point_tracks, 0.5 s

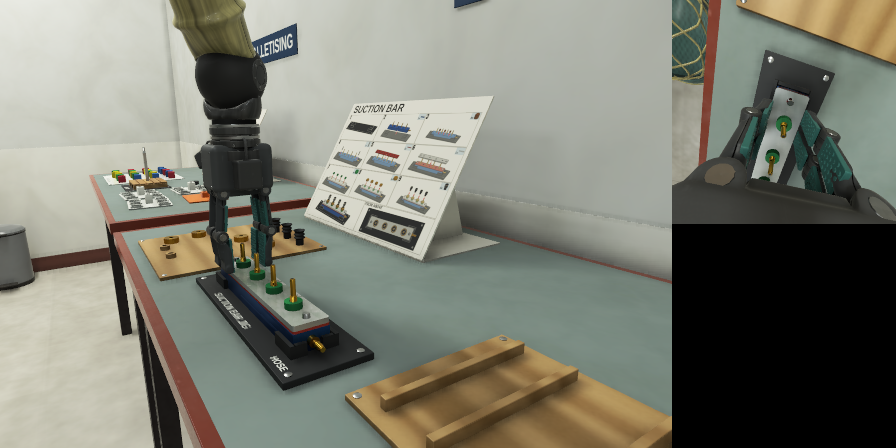R -128 39 612, 1 97 23, 86 -13 50, 40. Camera 1019, -2 -97 -24
0: (236.1, 164.0, 0.584)
1: (220.4, 255.2, 0.597)
2: (262.4, 248.1, 0.627)

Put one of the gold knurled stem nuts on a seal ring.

0: (236.8, 137.2, 0.592)
1: (221.6, 228.0, 0.604)
2: (262.2, 221.8, 0.637)
